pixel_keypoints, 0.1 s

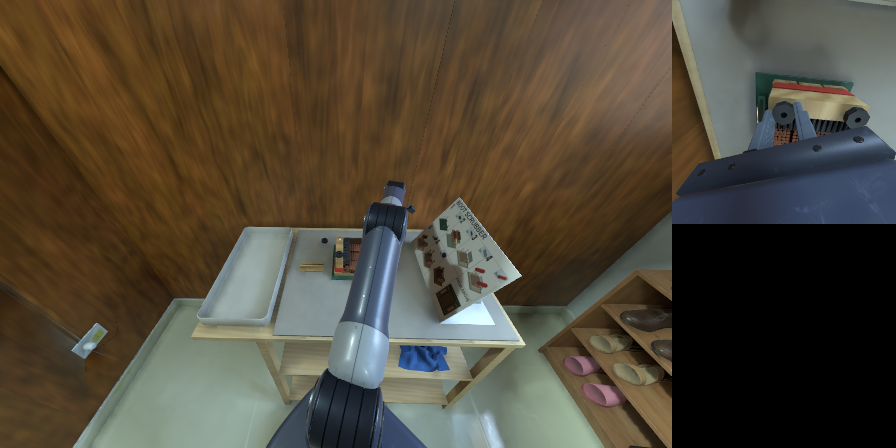R 217 53 967, 0 79 62, 35 58 -74, 29. Base. Camera 1566, 0 -79 -61

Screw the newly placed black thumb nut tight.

R553483500548515490550519510 B500500500
